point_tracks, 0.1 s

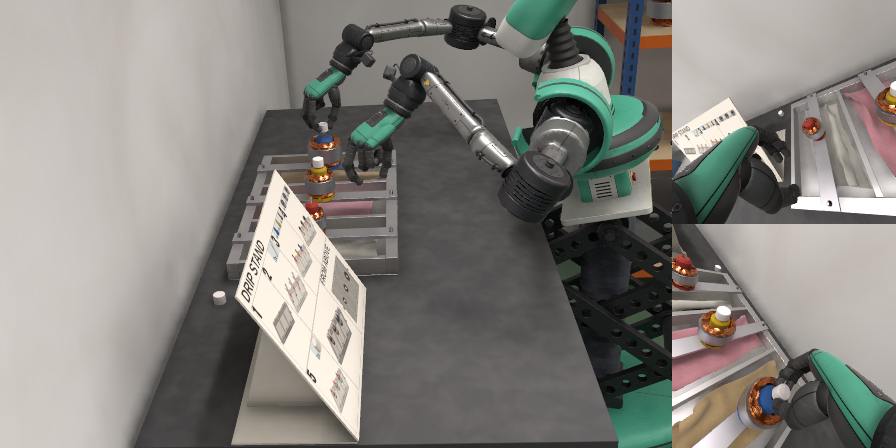R -29 -239 1953, 5 89 46, -93 21 -31, 15, tips 15 34 123, 24 63 125, 6 64 124, -10 43 56, -22 42 51. L 68 -99 1593, 7 88 47, 94 -22 27, 39, tips 15 -20 124, 24 -74 126, 6 -74 125, -10 -40 66, -21 -39 59. Base. Camera 845, -7 -88 -46
0: (319.9, 76.2, 1.898)
1: (329.5, 123.0, 1.958)
2: (316.3, 125.5, 1.947)
3: (0.015, 0.034, 0.123)
4: (0.024, 0.063, 0.125)
5: (0.006, 0.064, 0.124)
6: (-0.010, 0.043, 0.056)
7: (-0.022, 0.042, 0.051)
10: (366.2, 115.8, 1.537)
11: (383.1, 170.1, 1.602)
12: (355.3, 176.1, 1.585)
13: (0.015, -0.020, 0.124)
14: (0.024, -0.074, 0.126)
15: (0.006, -0.074, 0.125)
16: (-0.010, -0.040, 0.066)
17: (-0.021, -0.039, 0.059)
base: (0.000, 0.000, 0.000)

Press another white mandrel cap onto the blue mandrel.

0: (320.2, 76.9, 1.900)
1: (327.1, 124.2, 1.958)
2: (319.2, 125.6, 1.951)
3: (0.018, 0.057, 0.113)
4: (0.022, 0.051, 0.121)
5: (0.006, 0.053, 0.119)
7: (-0.022, 0.042, 0.050)
10: (366.3, 115.7, 1.538)
11: (383.2, 170.0, 1.602)
12: (355.3, 176.0, 1.585)
14: (0.023, -0.073, 0.126)
17: (-0.022, -0.039, 0.060)
base: (0.000, 0.000, -0.001)
